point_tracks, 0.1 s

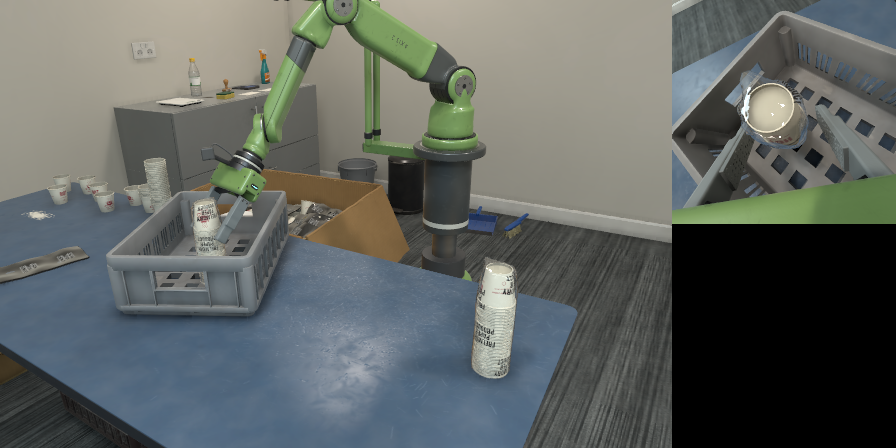R -245 15 978, -46 87 -16, -70 -25 67, 78. Camera 491, -3 -93 -38
0: (238.4, 177.2, 0.997)
1: (221.6, 237.6, 0.945)
2: (194.7, 224.4, 1.011)

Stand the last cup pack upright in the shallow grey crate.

0: (247.4, 159.6, 1.001)
1: (231.3, 218.9, 0.950)
2: (203.9, 207.0, 1.015)
